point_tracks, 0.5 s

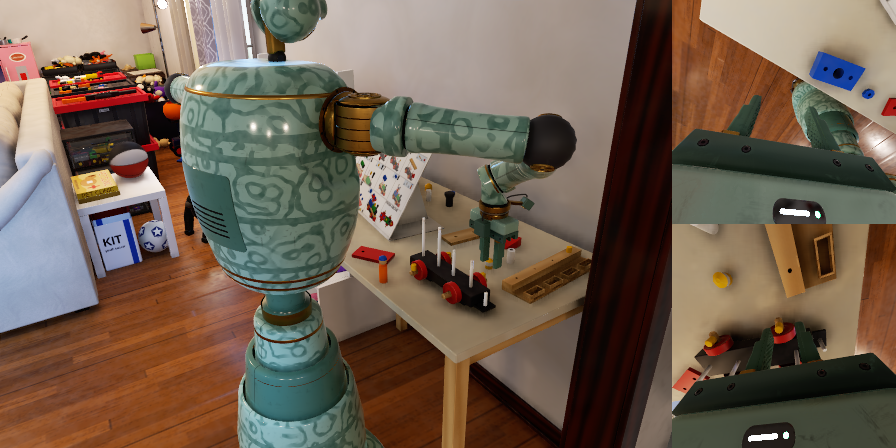R 373 86 1224, 7 90 43, 47 35 -81, 32. L -163 -171 1631, 6 90 42, 70 27 -67, 62. Base. Camera 711, -6 -90 -43
0: (493.0, 213.4, 1.172)
1: (482.3, 254.2, 1.245)
2: (497.7, 263.0, 1.203)
10: (280.3, 133.2, 1.580)
11: (292.5, 172.3, 1.604)
12: (276.4, 167.3, 1.658)
base: (0.000, 0.000, 0.000)

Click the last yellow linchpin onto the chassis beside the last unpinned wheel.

0: (508.0, 206.2, 1.149)
1: (496.1, 248.3, 1.221)
2: (512.4, 257.0, 1.180)
10: (280.4, 133.2, 1.580)
11: (292.6, 172.3, 1.604)
12: (276.5, 167.3, 1.658)
